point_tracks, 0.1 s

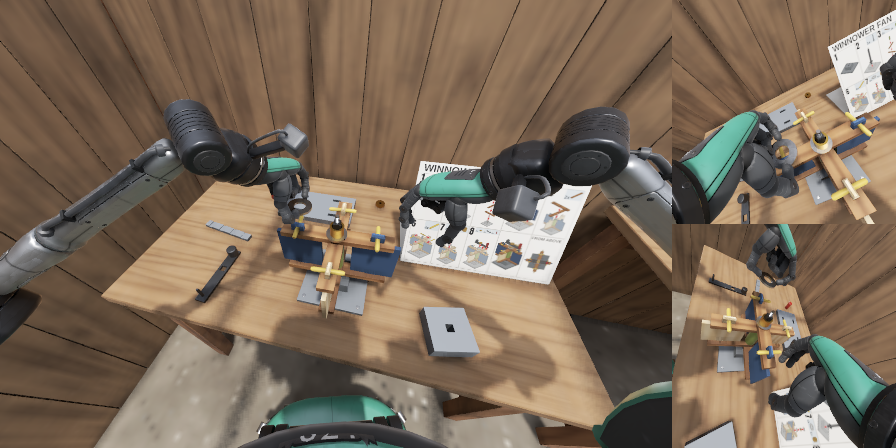R 159 10 403, -1 69 73, -69 -53 49, 50, tips 15 14 124, 24 79 125, 6 79 125, -10 40 66, -22 39 59. L -68 -31 442, 24 71 67, -22 71 -67, 26, tips 16 -19 107, 16 -75 108, 6 -44 65, -10 -42 58, -22 -41 53. Base. Head -3 41. Camera 590, 1 -69 -73
0: (448.8, 172.0, 0.315)
1: (441.4, 239.9, 0.386)
2: (407.0, 218.6, 0.420)
3: (0.015, 0.014, 0.124)
4: (0.024, 0.079, 0.125)
5: (0.006, 0.079, 0.125)
6: (-0.010, 0.040, 0.066)
7: (-0.022, 0.039, 0.059)
10: (275.4, 151.5, 0.361)
11: (296.9, 215.4, 0.426)
12: (304.3, 200.1, 0.457)
13: (0.016, -0.019, 0.107)
14: (0.016, -0.075, 0.108)
15: (0.006, -0.044, 0.065)
16: (-0.010, -0.042, 0.058)
17: (-0.022, -0.041, 0.053)
base: (0.000, 0.000, 0.000)
head: (-0.059, 0.724)

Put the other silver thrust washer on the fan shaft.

0: (448.7, 172.0, 0.316)
1: (441.2, 239.8, 0.386)
2: (406.9, 218.6, 0.420)
7: (-0.021, 0.039, 0.059)
10: (305.6, 149.7, 0.364)
11: (323.5, 210.8, 0.434)
12: (327.3, 200.6, 0.454)
13: (0.016, -0.022, 0.106)
14: (0.016, -0.072, 0.107)
15: (0.006, -0.044, 0.066)
17: (-0.021, -0.041, 0.053)
